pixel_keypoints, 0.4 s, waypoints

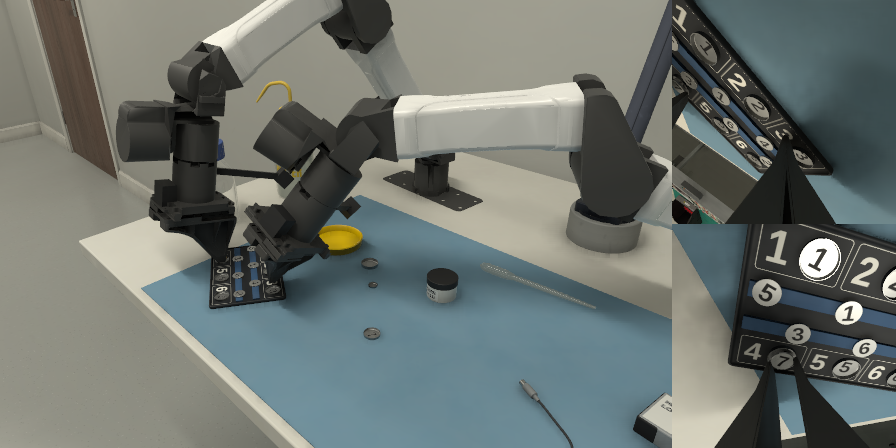R -171 42 777, -14 93 35, 61 36 -71, 15. L -81 71 722, -58 74 35, 62 68 -40, 0. Camera 409, -3 -89 -46

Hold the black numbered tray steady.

R389422500376530507390551493 L490478500
